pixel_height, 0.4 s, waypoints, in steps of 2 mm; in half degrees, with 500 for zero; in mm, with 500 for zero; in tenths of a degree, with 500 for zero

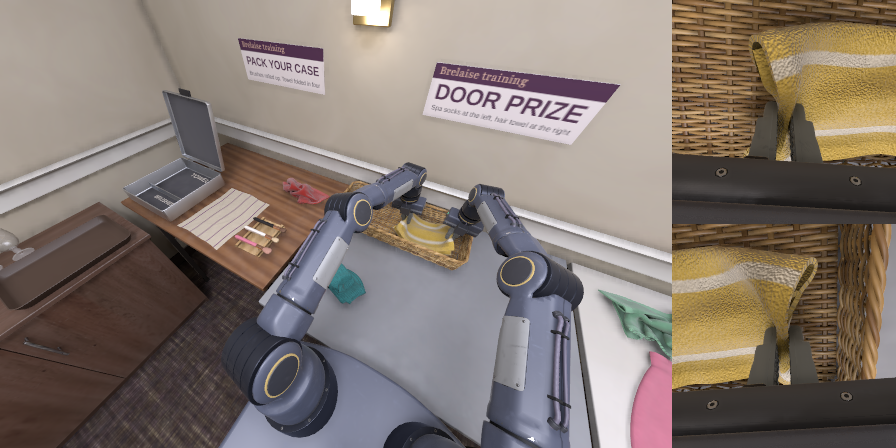R 424 647 526, -3 99 15, 86 11 -49, 8. L 278 648 611, 15 99 5, 86 -11 -50, 10. Base. Camera 1519, 0 74 67, 100 0 0

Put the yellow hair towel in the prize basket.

R446241418500500500528 L403225418500501500526 B500500500
